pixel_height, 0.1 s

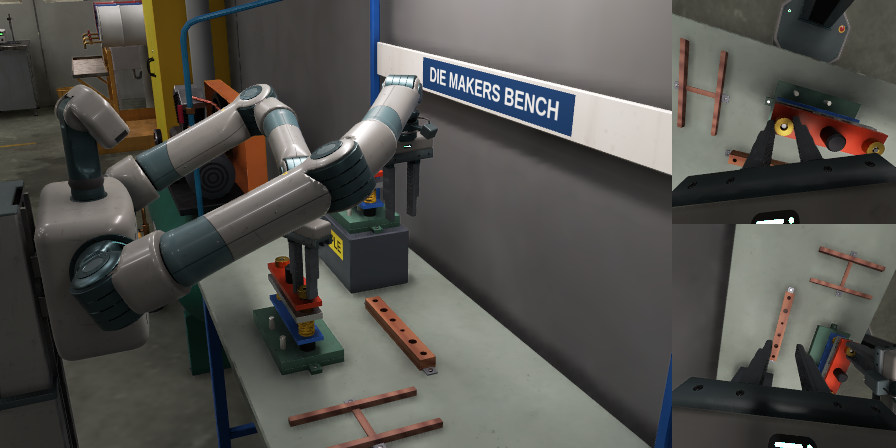R 129 509 1372, 0 100 0, -89 0 -45, 43. L -82 655 1301, 0 100 0, -70 0 71, 33. Base. Camera 832, -1 36 93, 100 2 0

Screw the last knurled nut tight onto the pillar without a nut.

R400211323500500500500 L304288177500571500467 B500500500
